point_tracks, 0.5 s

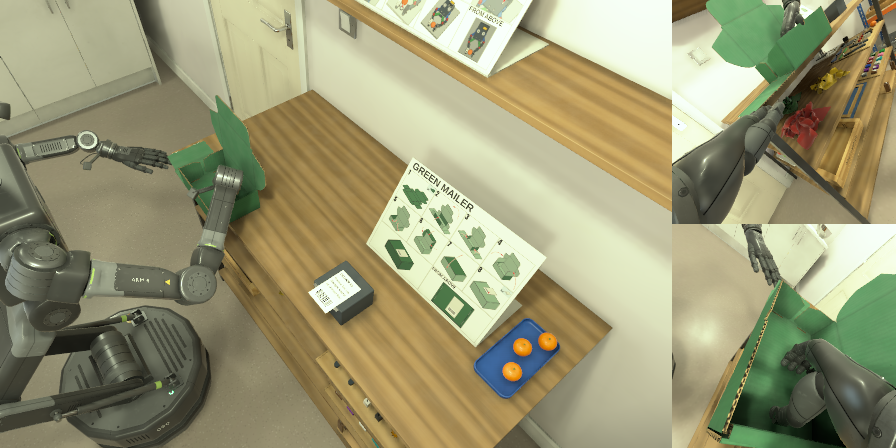R -348 -70 1472, 1 62 79, -43 -71 56, 62, tips 9 8 123, 21 85 125, 4 85 125, -12 86 122, -27 88 109. L -671 -173 1667, 38 60 71, -93 21 32, 30, tips 55 -104 75, 27 -143 97, 4 -153 102, -18 -145 98, -40 -123 85. Base. Camera 1932, 0 -63 -78
0: (217.3, 174.7, 1.377)
1: (229.2, 210.0, 1.449)
2: (221.6, 192.4, 1.495)
3: (0.009, 0.008, 0.123)
4: (0.021, 0.085, 0.125)
5: (0.004, 0.085, 0.125)
6: (-0.012, 0.086, 0.122)
7: (-0.027, 0.088, 0.109)
10: (125.4, 151.3, 1.582)
11: (143.1, 176.5, 1.675)
12: (154.1, 173.2, 1.659)
13: (0.055, -0.104, 0.075)
14: (0.027, -0.143, 0.097)
15: (0.004, -0.153, 0.102)
16: (-0.018, -0.145, 0.098)
17: (-0.040, -0.123, 0.085)
base: (0.000, 0.000, 0.000)

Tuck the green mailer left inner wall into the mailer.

0: (218.4, 179.8, 1.388)
1: (229.5, 214.4, 1.460)
2: (221.9, 196.7, 1.505)
3: (0.015, 0.009, 0.124)
4: (0.021, 0.086, 0.125)
10: (123.8, 142.5, 1.562)
11: (141.2, 168.8, 1.654)
12: (152.2, 166.1, 1.637)
16: (-0.017, -0.145, 0.097)
17: (-0.040, -0.122, 0.085)
